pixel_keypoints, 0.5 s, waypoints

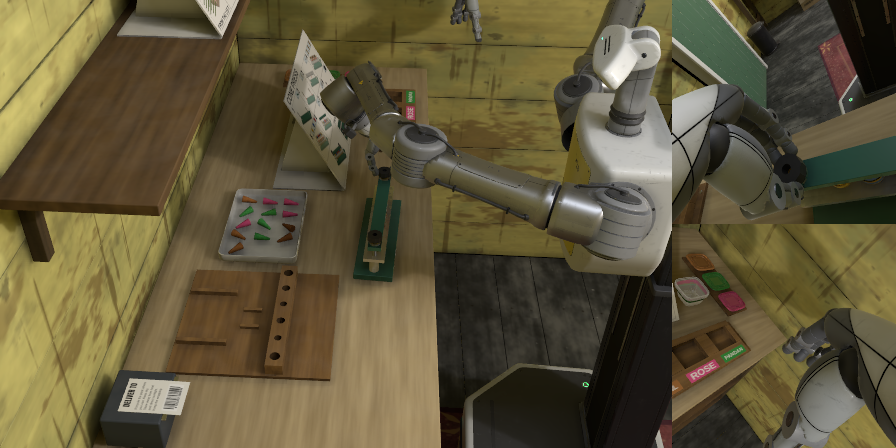R 346 -521 2068, 0 79 61, -31 -58 75, 104, tips 9 -10 133, 25 112 135, 7 113 135, -11 113 131. L 121 -133 1913, 1 79 62, -98 12 -14, 26, tips 15 -28 134, 26 -70 135, 6 -70 135, -11 -45 63. Base. Camera 1189, 0 -79 -61

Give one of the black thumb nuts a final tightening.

R632145500 L549356501537420500558417501t500501500i500499500m500499500r500500499
